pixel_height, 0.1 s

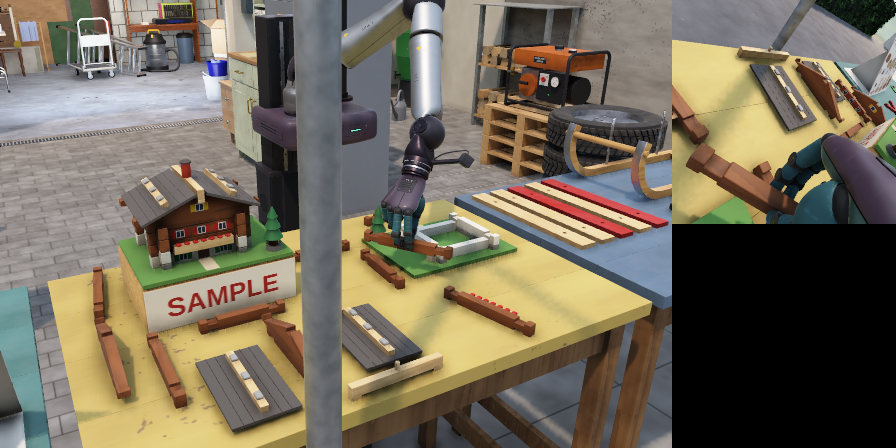R 150 533 1190, 0 100 0, -51 0 -86, 13, tips 14 31 124, 24 59 126, 6 59 125, -10 42 56, -22 41 51. Base. Camera 616, 0 38 92, 100 0 0

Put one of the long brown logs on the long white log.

R425230092500464499487t503523491i498487495m500490495r500501500l500501499
